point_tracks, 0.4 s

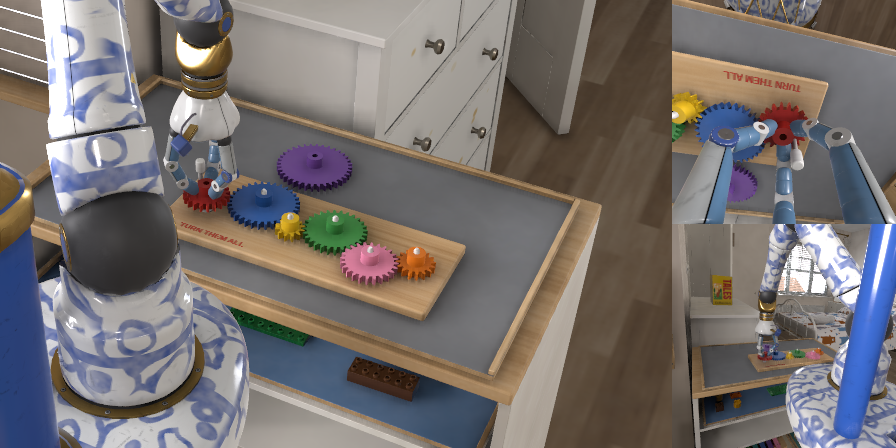R -179 -55 1538, -6 81 59, -72 -44 54, 17, tips 0 -17 146, 13 8 146, -14 8 145. Base. Camera 963, 5 -79 -61
0: (203.9, 107.0, 1.468)
1: (213.8, 188.5, 1.529)
2: (196.2, 177.2, 1.548)
3: (0.000, -0.017, 0.146)
4: (0.013, 0.008, 0.146)
5: (-0.014, 0.008, 0.145)
base: (0.000, 0.000, 0.000)

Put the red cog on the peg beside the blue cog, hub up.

0: (204.3, 113.3, 1.473)
1: (210.6, 191.9, 1.538)
2: (200.2, 185.2, 1.550)
3: (0.000, -0.001, 0.138)
4: (-0.004, -0.004, 0.134)
5: (0.003, -0.002, 0.135)
